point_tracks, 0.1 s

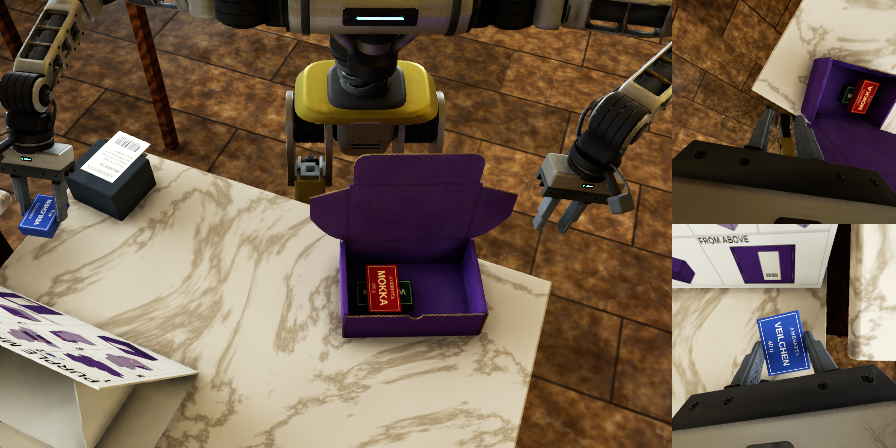R -501 -23 1105, -8 87 49, -99 -14 9, 54. L 341 -2 1020, -19 66 73, -98 -12 -15, 30. Base. Camera 987, 2 -61 -80
0: (32.5, 144.6, 1.047)
1: (63.2, 212.7, 1.102)
2: (22.2, 206.7, 1.108)
10: (586.7, 166.7, 0.932)
11: (536.1, 219.8, 1.016)
12: (565.8, 223.5, 1.023)
base: (0.000, 0.000, 0.000)

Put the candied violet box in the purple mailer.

0: (24.8, 150.0, 1.016)
1: (65.4, 215.4, 1.077)
2: (21.4, 218.5, 1.072)
10: (586.8, 166.7, 0.932)
11: (536.1, 219.8, 1.016)
12: (565.8, 223.6, 1.023)
